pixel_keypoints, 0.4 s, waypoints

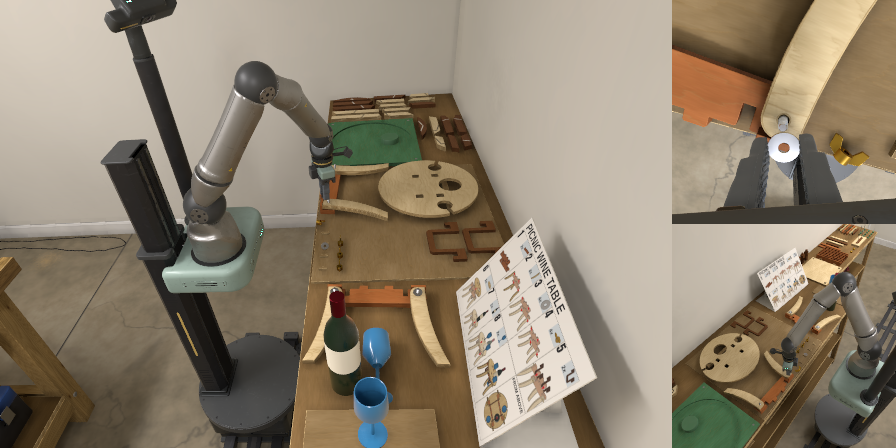R -38 -103 1499, 4 78 63, 34 58 -74, 23. Base. Camera 929, -8 -78 -62

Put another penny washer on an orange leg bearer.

R489409503489451500493457505 B500500500
